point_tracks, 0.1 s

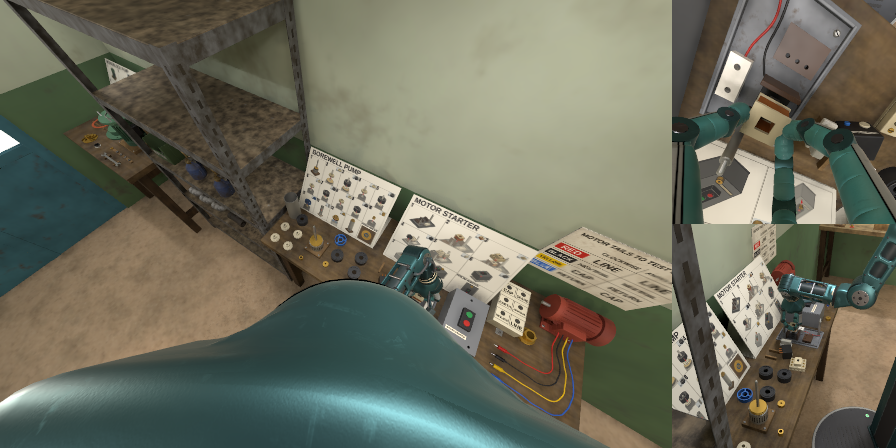R 294 250 833, 0 52 85, -84 -47 28, 22, tips 0 -44 153, 6 4 152, -6 3 151. Base. Camera 912, 0 -52 -86
0: (425.2, 280.6, 0.730)
1: (419.4, 293.5, 0.827)
2: (408.8, 287.2, 0.839)
3: (0.000, -0.044, 0.153)
4: (0.006, 0.004, 0.152)
5: (-0.006, 0.003, 0.151)
base: (0.000, 0.000, 0.000)

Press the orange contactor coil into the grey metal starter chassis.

0: (422.4, 281.7, 0.740)
1: (415.9, 293.1, 0.838)
2: (409.0, 289.2, 0.846)
3: (0.000, -0.031, 0.150)
4: (-0.006, -0.004, 0.143)
5: (0.006, -0.003, 0.144)
